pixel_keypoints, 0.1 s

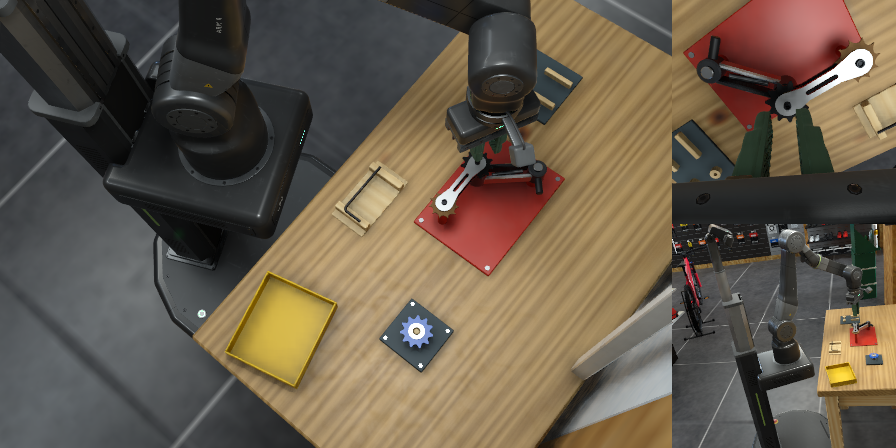R 212 -108 1044, 11 35 93, -92 39 -4, 18. Camera 1109, -9 -34 -94

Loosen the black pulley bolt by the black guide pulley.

R658326506661386504635390508
